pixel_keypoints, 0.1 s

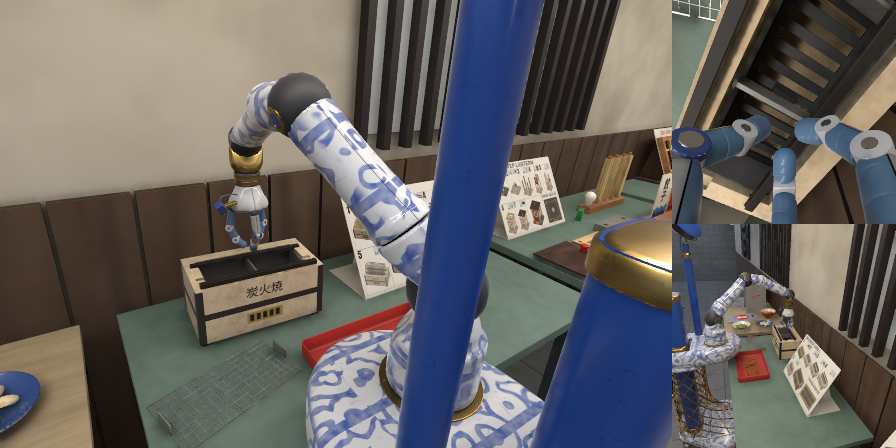R -210 46 968, -3 93 35, -51 -32 80, 20, tips 0 -20 147, 14 10 146, -14 9 145. Base. Camera 625, 5 -92 -38

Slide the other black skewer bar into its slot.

R418460455424538456416526463t500500500i503501500m497501501 B500500500
